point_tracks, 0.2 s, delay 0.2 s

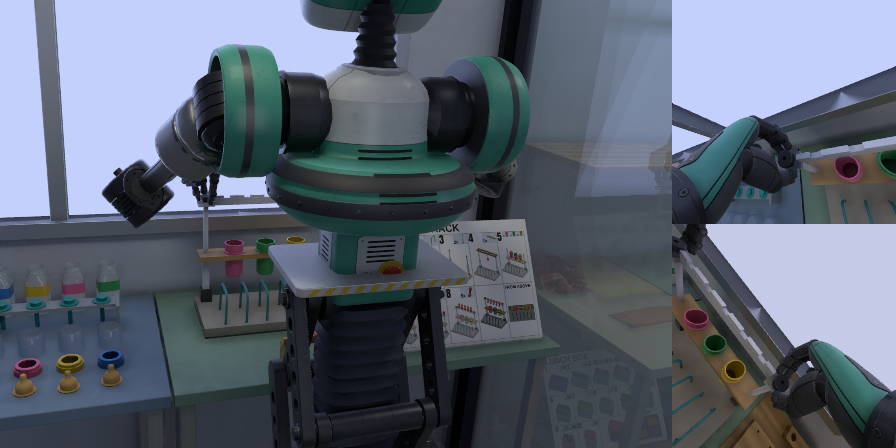R -30 -80 1656, -5 95 31, -64 -27 72, 26, tips 15 27 124, 24 67 125, 7 68 125, -10 40 66, -21 39 59. L -312 -65 1558, -5 95 31, 64 27 -72, 26, tips 15 -26 125, 24 -68 126, 7 -67 126, -10 -40 65, -21 -39 59. Base. Camera 724, 6 -95 -31
0: (325.4, 145.3, 1.619)
1: (328.9, 193.8, 1.640)
2: (317.5, 189.6, 1.673)
3: (0.015, 0.027, 0.124)
4: (0.024, 0.067, 0.125)
5: (0.007, 0.068, 0.125)
6: (-0.010, 0.040, 0.066)
7: (-0.021, 0.039, 0.059)
10: (204.6, 146.7, 1.521)
11: (209.9, 198.3, 1.542)
12: (200.5, 193.7, 1.575)
13: (0.015, -0.026, 0.125)
14: (0.024, -0.068, 0.126)
15: (0.007, -0.067, 0.126)
16: (-0.010, -0.040, 0.065)
17: (-0.021, -0.039, 0.059)
base: (0.000, 0.000, 0.000)

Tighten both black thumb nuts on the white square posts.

0: (325.5, 145.3, 1.619)
1: (326.3, 192.8, 1.647)
2: (320.3, 190.5, 1.665)
3: (0.019, 0.062, 0.110)
4: (0.022, 0.049, 0.120)
5: (0.005, 0.050, 0.118)
6: (-0.010, 0.041, 0.063)
7: (-0.021, 0.039, 0.056)
10: (204.8, 146.7, 1.521)
11: (207.9, 197.3, 1.548)
12: (202.5, 194.6, 1.568)
13: (0.017, -0.051, 0.117)
14: (0.022, -0.055, 0.123)
15: (0.006, -0.055, 0.121)
16: (-0.010, -0.040, 0.063)
17: (-0.021, -0.039, 0.057)
